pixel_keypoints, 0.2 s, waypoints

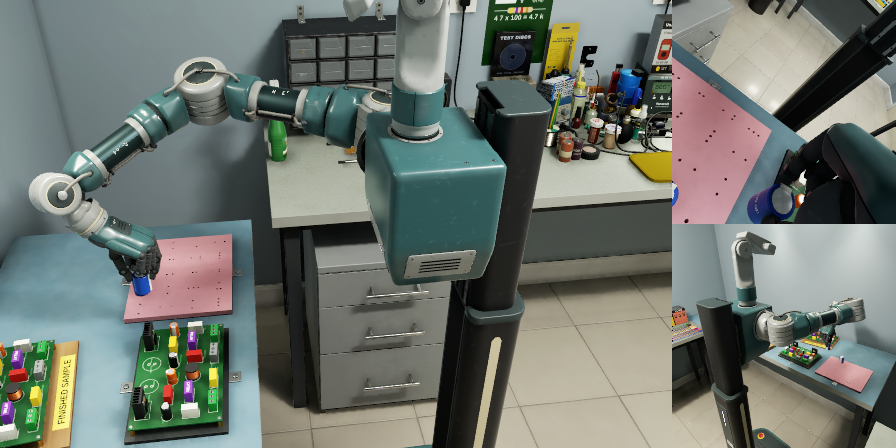R -362 94 1234, 0 82 57, 99 -8 11, 13, tips 16 27 124, 17 66 125, 7 45 63, -10 42 56, -22 41 51. Base. Camera 885, 0 -83 -56

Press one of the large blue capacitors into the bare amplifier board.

R295528451301611454312610453t503525492i503475491m500500500r500502499l500501499 B500500500
